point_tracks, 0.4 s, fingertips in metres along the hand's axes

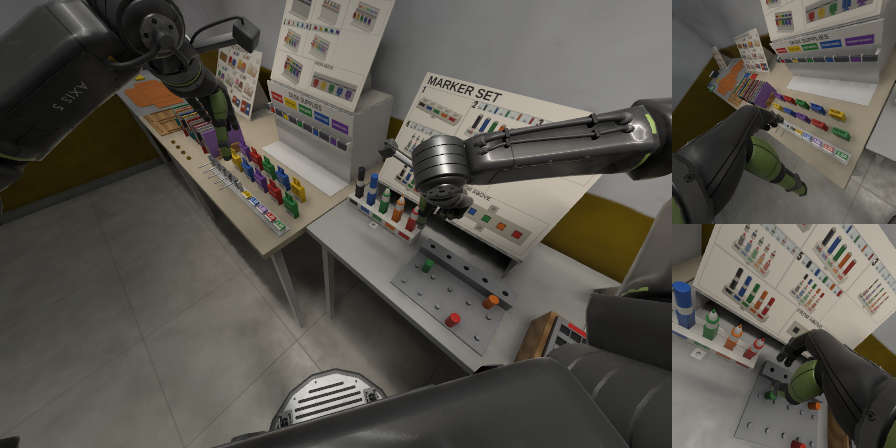R 207 -11 504, -1 65 76, 76 -49 42, 30, tips 15 25 124, 24 69 125, 6 70 125, -10 40 66, -21 39 59. L -212 -170 445, 0 66 75, 21 74 -64, 96, tips 15 12 123, 21 -106 124, 4 -106 125, -13 -107 122, -28 -104 102. Base. Camera 524, 0 -66 -75
0: (448.1, 174.9, 0.412)
1: (420.2, 223.5, 0.493)
2: (433.3, 212.9, 0.515)
3 thumb: (0.015, 0.025, 0.124)
4 index: (0.024, 0.069, 0.125)
5 middle: (0.006, 0.070, 0.125)
6 ring: (-0.010, 0.040, 0.066)
7 little: (-0.021, 0.039, 0.059)
10: (201.3, 65.3, 0.354)
11: (225.5, 152.7, 0.407)
12: (230.9, 124.0, 0.482)
13 thumb: (0.015, 0.012, 0.123)
14 index: (0.021, -0.106, 0.124)
15 middle: (0.004, -0.106, 0.125)
16 ring: (-0.013, -0.107, 0.122)
17 little: (-0.028, -0.104, 0.102)
base: (0.000, 0.000, 0.000)

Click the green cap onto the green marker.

0: (453.6, 218.7, 0.440)
1: (425.4, 257.0, 0.522)
2: (441.2, 248.8, 0.538)
3 thumb: (0.015, 0.024, 0.124)
10: (201.4, 65.4, 0.354)
11: (225.6, 152.8, 0.407)
12: (230.9, 123.9, 0.482)
